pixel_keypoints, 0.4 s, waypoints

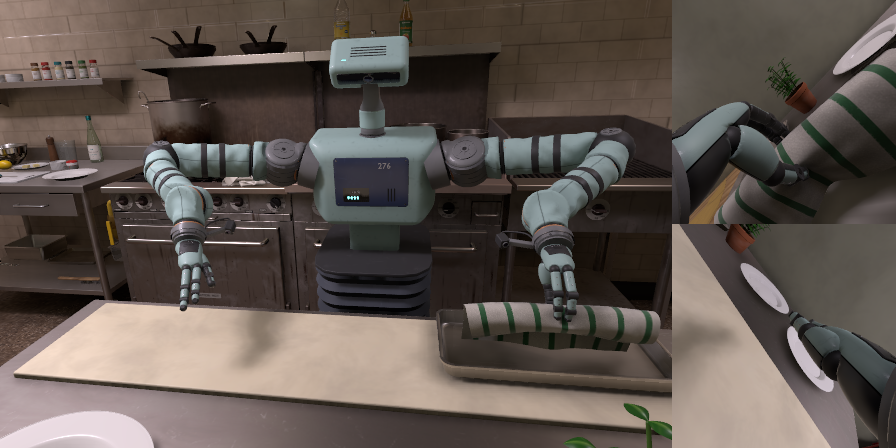R -253 141 802, 8 99 7, 16 6 -99, 23, tips 46 87 62, 22 120 82, 3 126 89. L 348 139 690, -5 99 -16, 17 16 97, 35, tips 12 -13 105, 18 -60 106, 3 -61 106. Base. Camera 477, -4 -95 -32

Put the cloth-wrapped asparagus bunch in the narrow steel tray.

R355518499364610499360618499t501500500i500500500m500503496 L709548547707654541714657566t502473493i499517495m501511496 B500500500
